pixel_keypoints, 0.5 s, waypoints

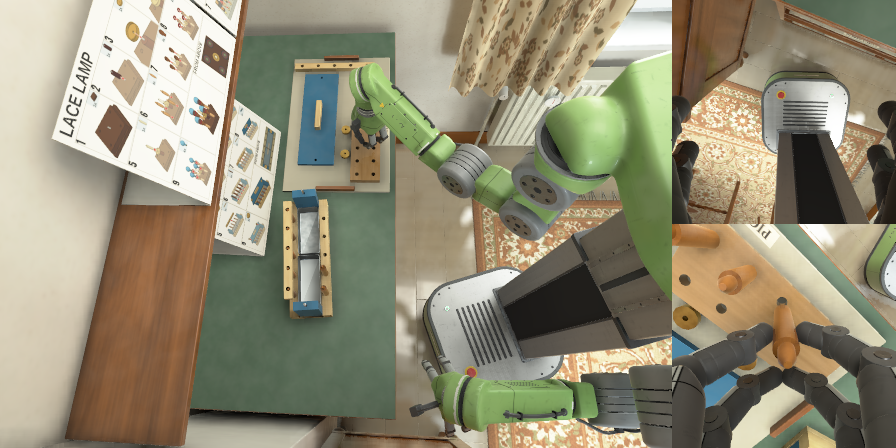R 95 -249 1252, 8 33 94, 65 69 -30, 14, tips 18 -14 147, 18 16 147, -18 5 147, -18 -8 146. L 240 378 948, 8 33 94, -27 -90 34, 126, tips 18 74 147, 18 -74 147, -18 -74 147, -18 74 147. Base. Camera 1213, -8 -33 -94

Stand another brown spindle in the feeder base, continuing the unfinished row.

R514375446516404450517413452t500502499i500497499m500499499r500502500 L617757500595704500619806500 B500500500
